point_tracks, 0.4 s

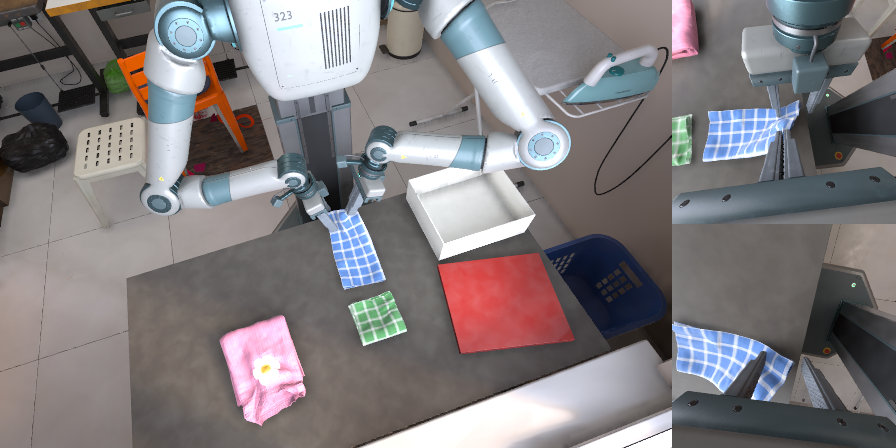R -20 -17 1209, 35 45 82, -30 -78 55, 65. L 43 -41 1147, -26 57 78, -30 -82 49, 3. Base. Camera 1048, -7 -53 -85
0: (312.9, 197.4, 1.110)
1: (332.5, 228.2, 1.186)
2: (324.5, 206.7, 1.232)
10: (363.0, 181.6, 1.053)
11: (348.9, 205.5, 1.153)
12: (351.4, 211.8, 1.141)
base: (0.000, 0.000, 0.000)

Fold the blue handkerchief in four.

0: (313.9, 198.6, 1.116)
1: (333.3, 229.2, 1.191)
2: (325.4, 207.8, 1.238)
10: (363.0, 181.6, 1.053)
11: (348.7, 205.2, 1.153)
12: (351.5, 212.0, 1.141)
